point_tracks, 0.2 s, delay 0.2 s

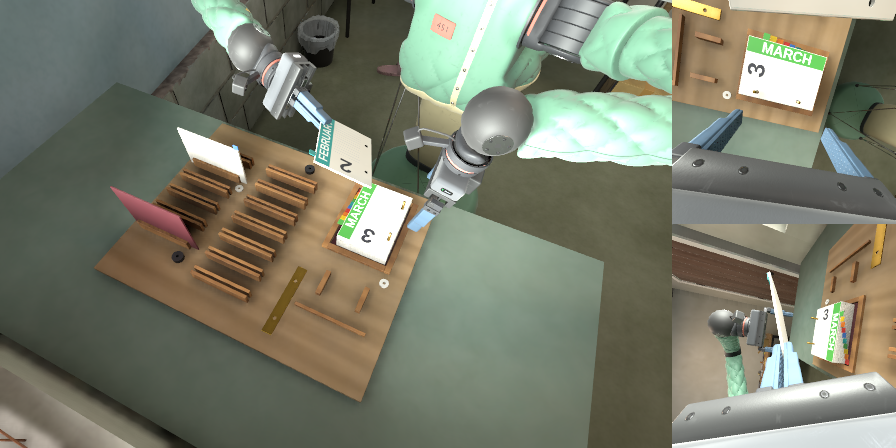R -25 -186 688, 66 72 -20, -47 61 64, 3. L 161 -45 682, -24 43 87, 41 -77 49, 110. Base. Camera 1530, 2 -53 -85
0: (279.3, 77.5, 0.713)
1: (324.2, 115.0, 0.681)
2: (318.6, 125.0, 0.696)
10: (459.8, 159.3, 0.578)
11: (434.6, 172.2, 0.714)
12: (413.6, 225.8, 0.650)
base: (0.000, 0.000, 0.000)

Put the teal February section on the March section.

0: (310.7, 101.4, 0.760)
1: (346.0, 139.4, 0.712)
2: (343.0, 146.9, 0.728)
10: (459.8, 159.5, 0.578)
11: (434.6, 172.3, 0.714)
12: (413.6, 226.0, 0.650)
